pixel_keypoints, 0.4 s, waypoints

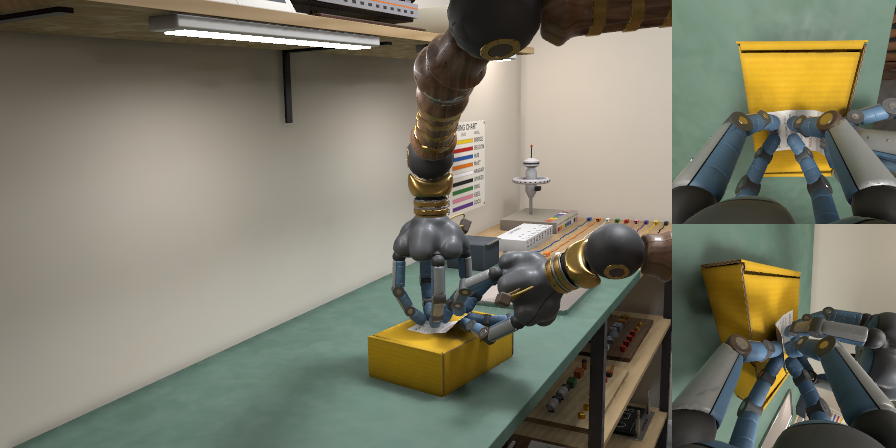R 226 154 1238, -64 41 65, 19 -74 64, 13, tips 0 -18 176, 16 0 176, 0 15 176, -13 -1 176. L 172 161 1288, 4 99 17, 100 -5 5, 21, tips 0 20 178, 21 0 179, 0 -21 179, -21 0 178. Base. Camera 472, -3 -99 -17

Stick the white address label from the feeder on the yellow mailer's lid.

R686598499629646498631619501t500497501i504500502m500503502r498501501 L594542501607639501581641500t500502502i500501500m500500501r499500500 B500501500
